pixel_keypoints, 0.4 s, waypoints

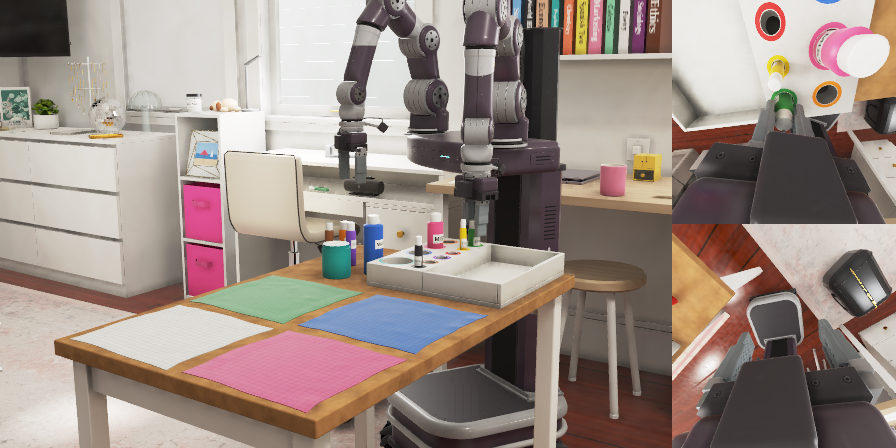R 45 -128 2254, 2 98 19, -40 -17 90, 94. L 317 13 1894, 1 98 19, -55 -15 82, 26. Base. Camera 465, -2 -98 -19

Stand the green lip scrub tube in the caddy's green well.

R515363500524432500507425500 L638431501631508499643511502
